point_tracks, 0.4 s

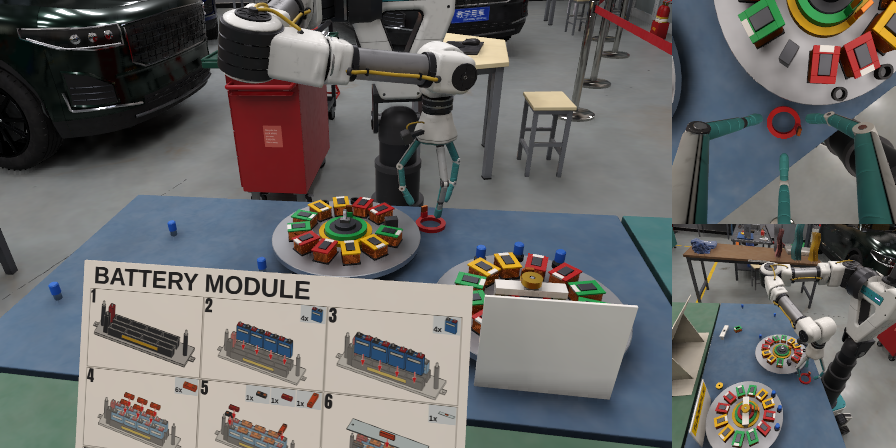R 204 -44 1109, 4 87 49, -13 -48 87, 74, tips 0 -44 199, 38 22 199, -38 22 199. Base. Camera 573, -4 -87 -49
0: (433.6, 149.7, 1.050)
1: (437.1, 212.7, 1.068)
2: (424.4, 192.8, 1.150)
3: (0.000, -0.044, 0.199)
4: (0.038, 0.022, 0.199)
5: (-0.038, 0.022, 0.199)
base: (0.000, 0.000, 0.000)

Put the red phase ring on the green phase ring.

0: (433.0, 163.0, 1.065)
1: (436.6, 224.9, 1.083)
2: (423.9, 204.5, 1.165)
